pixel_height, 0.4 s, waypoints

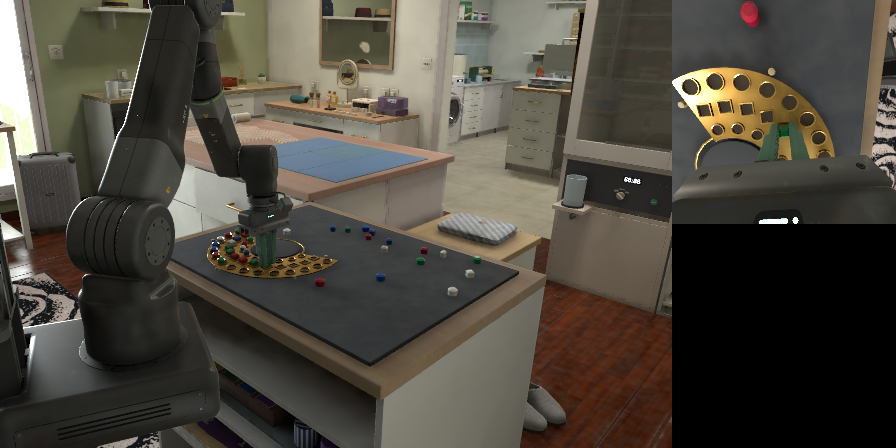R -148 500 1172, 5 100 -5, -69 0 -72, 14. Base. Camera 533, 1 33 94, 100 -2 0

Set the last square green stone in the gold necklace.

R266262024500500500486 B500500500
